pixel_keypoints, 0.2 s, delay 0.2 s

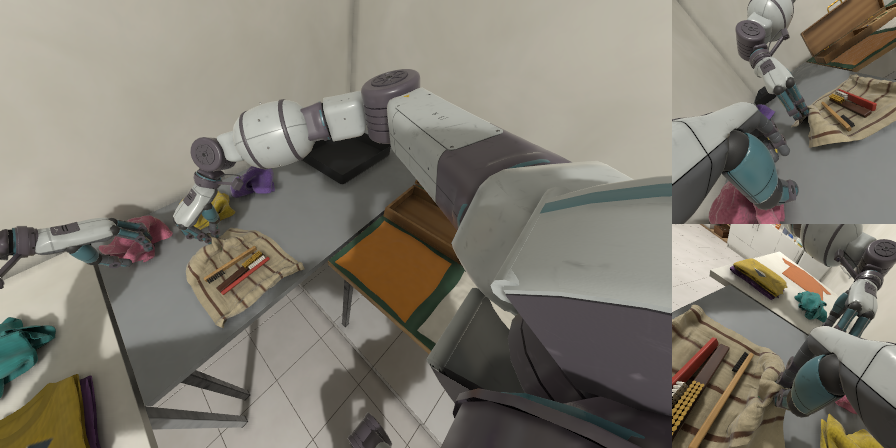R -381 40 675, -1 67 75, -73 50 -46, 0, tips 21 46 154, 30 63 155, 6 60 154. L -548 79 609, 17 50 85, -66 70 -27, 40, tips 21 -27 153, 30 -88 155, 6 -88 154. Base. Head -45 48. Camera 1407, 0 -67 -74

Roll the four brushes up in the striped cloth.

R356477491377516495370521494t503522492i499485494m500495497 L250511499287556497310528501t500501500i500500500 B500500500
